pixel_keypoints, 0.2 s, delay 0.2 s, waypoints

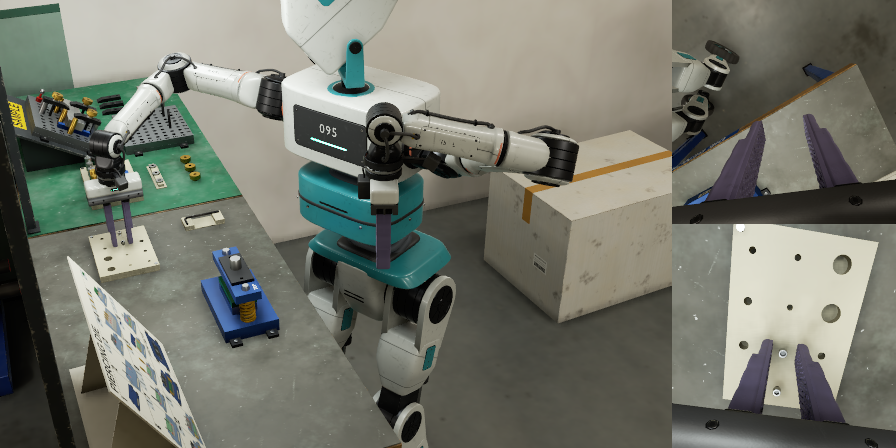R -528 38 2149, 2 86 51, -93 20 -31, 26. L 86 55 1597, 2 86 50, -2 50 -86, 44. Base. Camera 1994, -2 -86 -51

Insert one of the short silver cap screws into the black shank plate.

R280458500291520498282522502 L546458500546557500545530500 B500500500
